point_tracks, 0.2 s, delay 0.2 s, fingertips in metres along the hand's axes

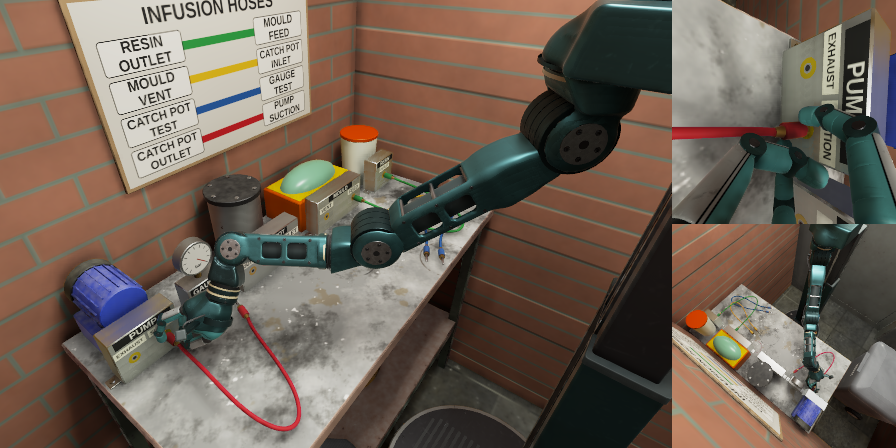R -325 239 798, -71 59 37, -42 -79 46, 37, tips 0 30 106, 22 13 152, -22 13 152. Base. Camera 705, 0 -82 -57
0: (209.9, 310.7, 0.754)
1: (177.9, 354.3, 0.785)
2: (171.3, 328.2, 0.811)
3 thumb: (0.000, 0.030, 0.106)
4 index: (0.022, 0.013, 0.152)
5 middle: (-0.022, 0.013, 0.152)
base: (0.000, 0.000, 0.000)

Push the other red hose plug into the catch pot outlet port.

0: (229.4, 291.1, 0.745)
1: (204.5, 330.4, 0.799)
2: (196.4, 304.8, 0.820)
4 index: (0.022, 0.013, 0.151)
